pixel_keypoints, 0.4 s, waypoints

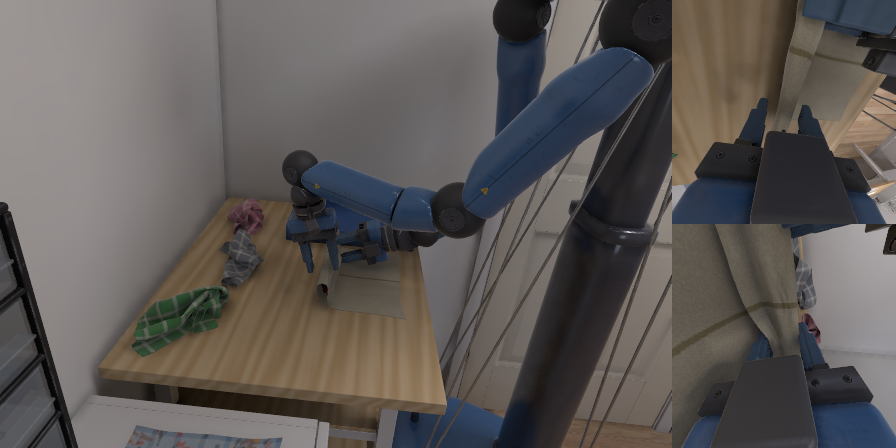R -3 65 1095, -96 22 20, -28 -88 -39, 40. L -29 89 980, 18 89 41, 98 -13 -16, 46. Base. Camera 583, 6 -90 -44

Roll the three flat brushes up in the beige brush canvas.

R545522500501551499495524501 L476498511503567509475573510 B500500500
